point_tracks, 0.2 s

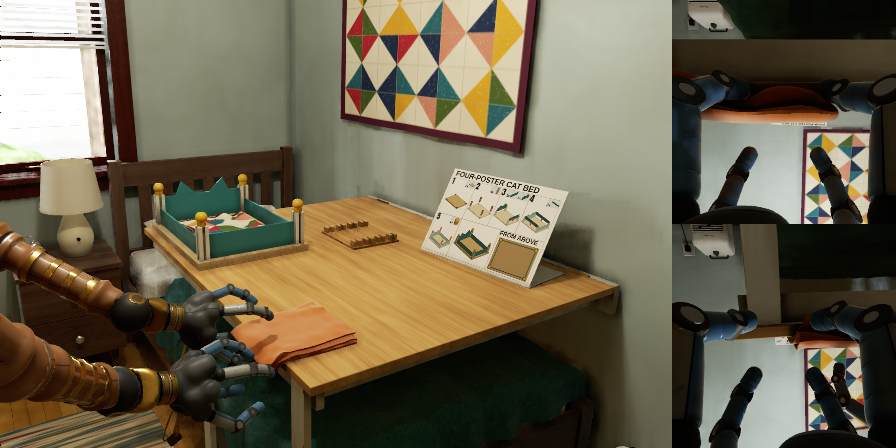R -172 320 1171, 72 12 68, -26 -87 43, 85, tips 0 -52 179, 52 0 179, 0 52 179, -52 0 179. L -193 237 1336, 80 20 57, -58 50 64, 104, tips 0 62 179, 62 0 179, 0 -62 179, -62 0 179. Base. Camera 645, 2 -96 -29
0: (198.3, 384.4, 1.089)
1: (255.4, 406.3, 1.149)
2: (245.5, 355.5, 1.194)
3: (0.000, -0.052, 0.179)
4: (0.052, 0.000, 0.179)
5: (0.000, 0.052, 0.179)
6: (-0.052, 0.000, 0.179)
10: (203.5, 320.0, 1.267)
11: (238.7, 335.3, 1.375)
12: (265.1, 314.7, 1.296)
13: (0.000, 0.062, 0.179)
14: (0.062, 0.000, 0.179)
15: (0.000, -0.062, 0.179)
16: (-0.062, 0.000, 0.179)
base: (0.000, 0.000, 0.000)

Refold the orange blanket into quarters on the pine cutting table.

0: (198.2, 384.4, 1.089)
1: (255.4, 406.4, 1.149)
2: (245.4, 355.5, 1.194)
3: (0.000, -0.053, 0.179)
5: (0.000, 0.053, 0.179)
6: (-0.053, 0.000, 0.179)
10: (203.6, 319.5, 1.267)
11: (238.8, 334.8, 1.376)
12: (265.2, 314.2, 1.295)
13: (0.000, 0.063, 0.179)
